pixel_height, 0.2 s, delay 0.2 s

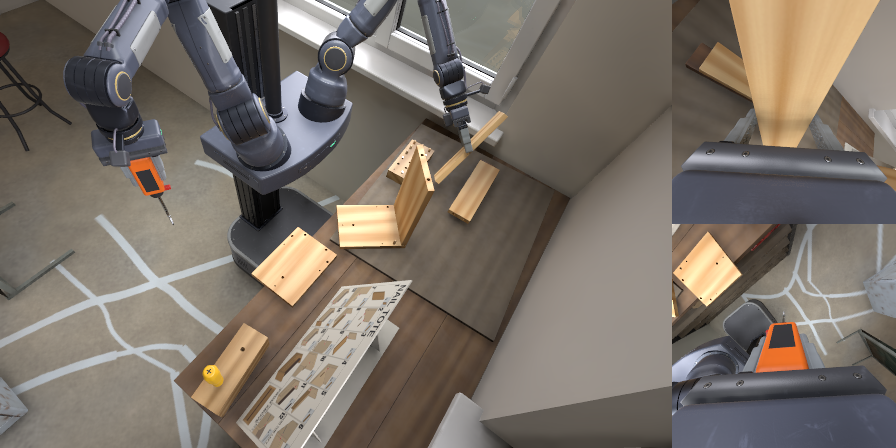R -330 613 482, 0 100 0, -93 0 -38, 42. L 478 787 807, 41 68 -61, -25 -56 -79, 74. Base. Camera 970, 8 84 53, 100 -9 0

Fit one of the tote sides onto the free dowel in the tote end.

R147175357500500500490 L463144197501546462490 B500500500
